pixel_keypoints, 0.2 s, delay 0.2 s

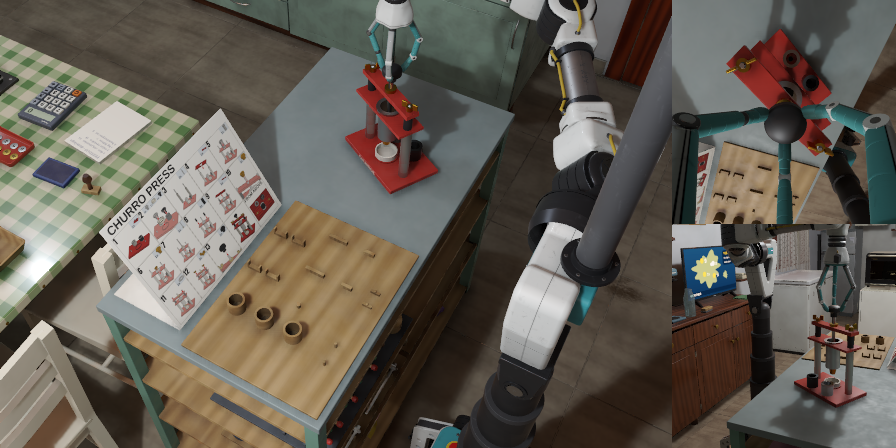R 131 -363 1759, 1 61 79, 75 52 -41, 39, tips 0 -25 198, 24 14 199, -21 13 199. Base. Camera 1461, 0 -62 -78

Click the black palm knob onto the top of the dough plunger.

R556210503548267500560276505t500504499i494496498m506496499 B500500500
